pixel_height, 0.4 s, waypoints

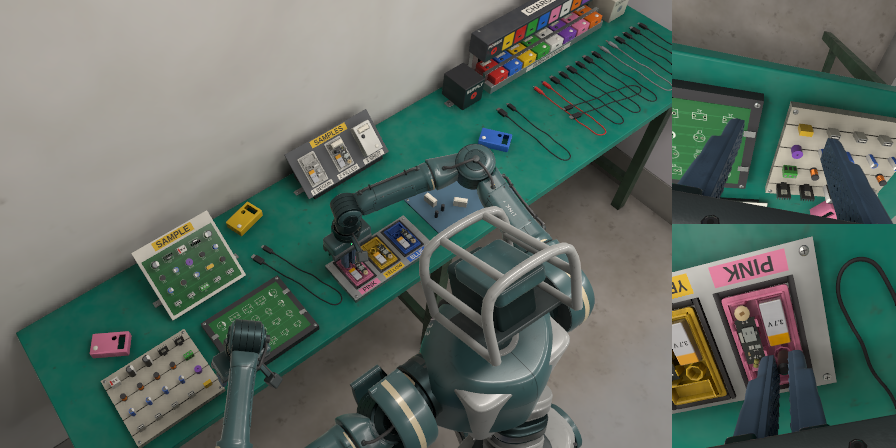R -17 1418 917, 1 100 0, -80 0 -60, 9. L -255 1341 592, -24 97 9, -79 -14 -60, 60. Base. Camera 1474, -3 81 59, 100 3 0

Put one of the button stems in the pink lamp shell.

R348261047499500500499 L236371133 B500500500
